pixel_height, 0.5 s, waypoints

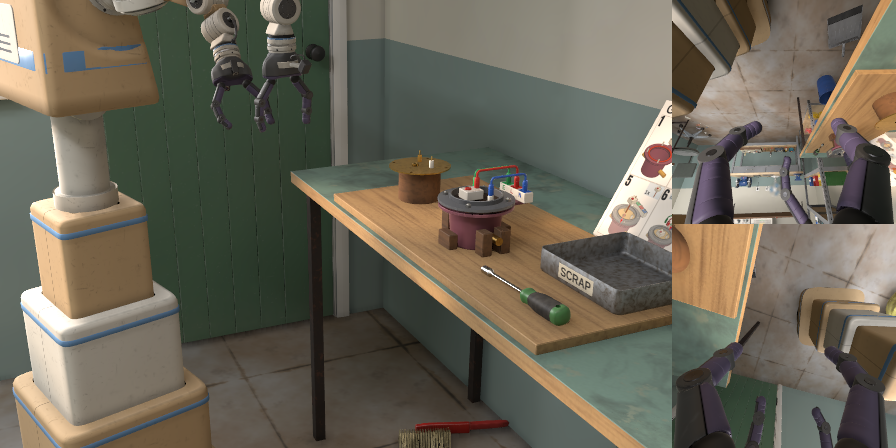R -115 381 1714, 0 100 0, -78 0 -62, 97, tips 0 -57 146, 0 56 146. L -213 397 1793, 23 82 -52, 91 0 41, 81, tips 0 64 146, 0 -34 147. Base. Camera 591, 0 34 94, 100 1 0

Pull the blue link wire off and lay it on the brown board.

R285121209500500500500t500500500i500500500 L243121193500500500490t500500500i500510500 B556439467
